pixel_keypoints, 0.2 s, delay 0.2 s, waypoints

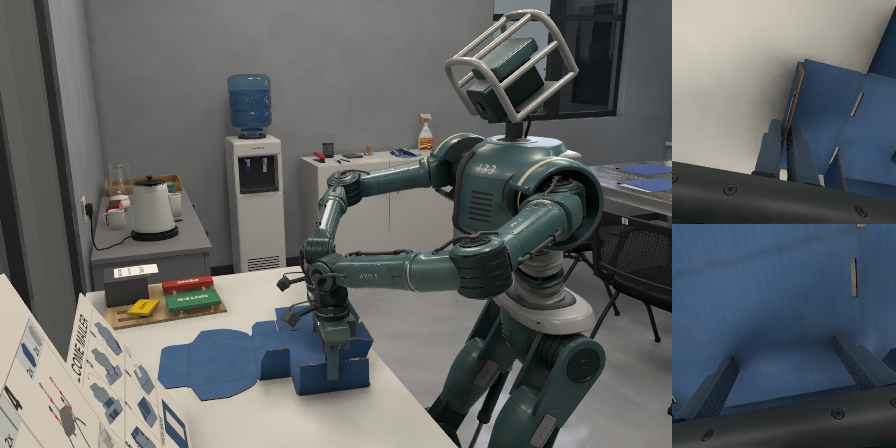R -33 262 1410, 2 96 26, -21 -25 94, 100. L -8 289 1185, 1 96 29, -21 -28 94, 8. Base. Camera 635, -2 -97 -26

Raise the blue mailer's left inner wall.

R484601504491691502480656506 L493634500493713497495721503 B499500500
